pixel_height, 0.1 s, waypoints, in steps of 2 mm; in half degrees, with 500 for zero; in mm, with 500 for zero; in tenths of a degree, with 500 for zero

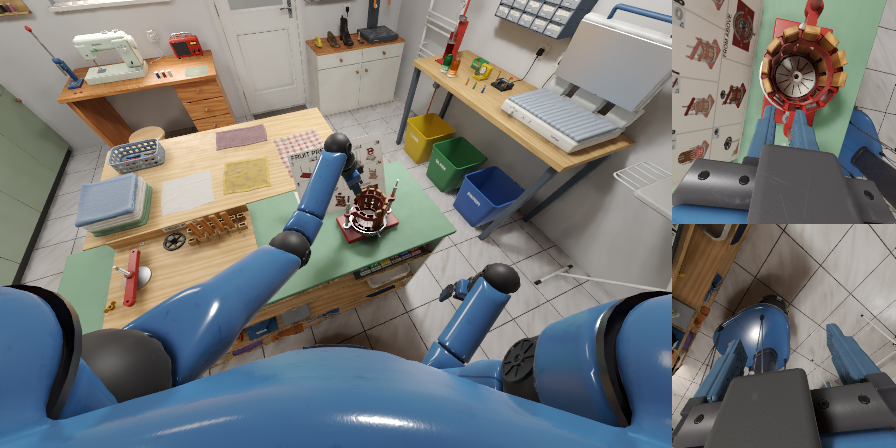R 402 754 195, 0 100 0, 94 0 -35, 94. L 72 613 569, 30 94 16, 40 3 -92, 22. Base. Camera 1704, 0 83 56, 100 0 0

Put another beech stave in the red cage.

R458302475501499500500 L345185547497500498500 B500500500
